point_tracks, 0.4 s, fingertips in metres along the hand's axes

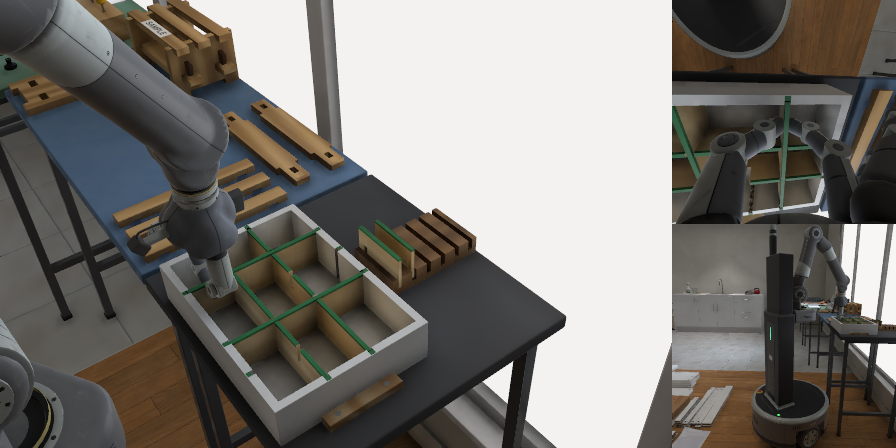R -185 86 1079, -1 70 71, -57 -59 57, 0, tips 0 -10 175, 30 126 156, 0 12 177, -30 126 156. Base. Camera 800, -6 -78 -62
0: (200.0, 224.2, 0.993)
1: (212.9, 285.3, 1.073)
2: (206.5, 276.7, 1.085)
3 thumb: (0.000, -0.010, 0.175)
4 index: (0.030, 0.126, 0.156)
5 middle: (0.000, 0.012, 0.177)
6 ring: (-0.030, 0.126, 0.156)
base: (0.000, 0.000, 0.000)

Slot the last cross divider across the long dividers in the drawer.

0: (199.9, 225.4, 0.994)
1: (212.9, 286.3, 1.074)
2: (206.5, 277.7, 1.086)
3 thumb: (0.000, 0.009, 0.166)
4 index: (0.030, 0.127, 0.156)
5 middle: (0.000, -0.025, 0.155)
6 ring: (-0.030, 0.125, 0.156)
